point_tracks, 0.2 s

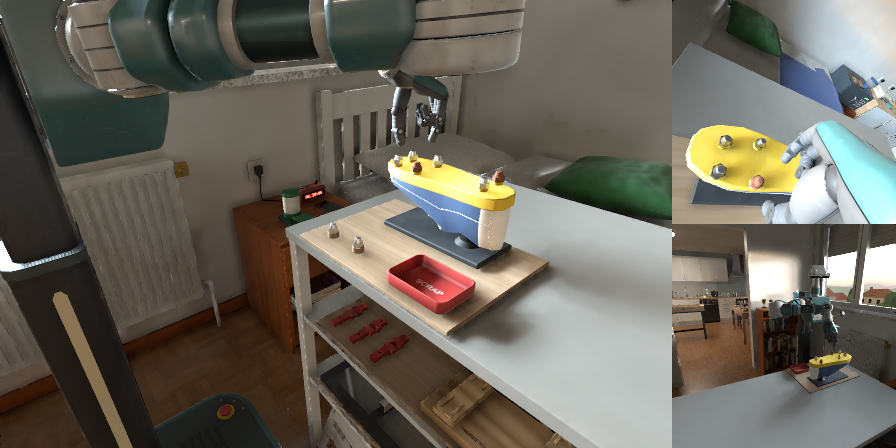R 151 -161 712, 3 89 46, 97 -14 22, 31, tips 15 15 125, 16 78 126, 6 44 74, -10 40 66, -21 39 60. Base. Camera 397, -4 -89 -45
0: (421.6, 66.2, 0.657)
1: (403.9, 137.1, 0.706)
2: (429.0, 134.6, 0.717)
3: (0.015, 0.015, 0.125)
4: (0.016, 0.078, 0.126)
5: (0.006, 0.044, 0.074)
6: (-0.010, 0.040, 0.066)
7: (-0.021, 0.039, 0.060)
base: (0.000, 0.000, 0.000)

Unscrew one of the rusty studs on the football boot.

0: (420.6, 74.5, 0.669)
1: (405.6, 143.3, 0.721)
2: (426.9, 141.8, 0.725)
3: (0.015, 0.023, 0.125)
4: (0.016, 0.073, 0.126)
